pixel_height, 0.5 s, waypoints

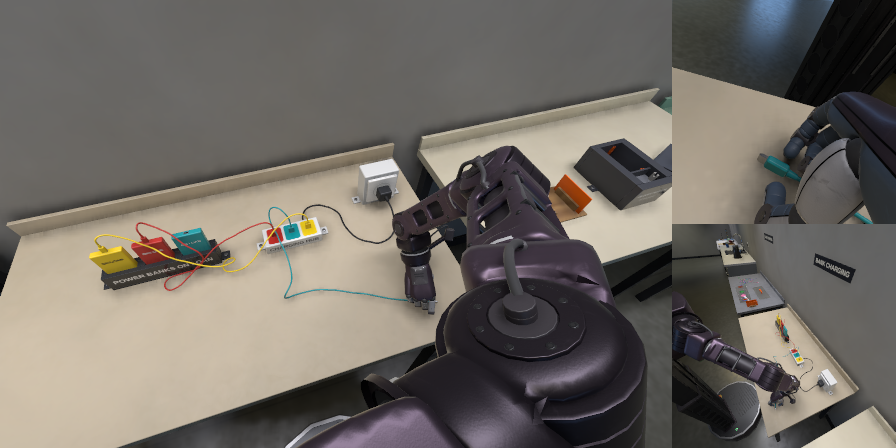R 219 712 315, 30 95 -2, -5 0 -100, 13, tips 14 22 90, 14 58 92, 5 37 62, -8 34 55, -18 33 50. Base. Head -38 53. Camera 718, 0 80 60, 100 0 0

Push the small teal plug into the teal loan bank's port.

R428295003500500500499t500500500i500500500m500500499r500500499l500500500 B500500500 E500500
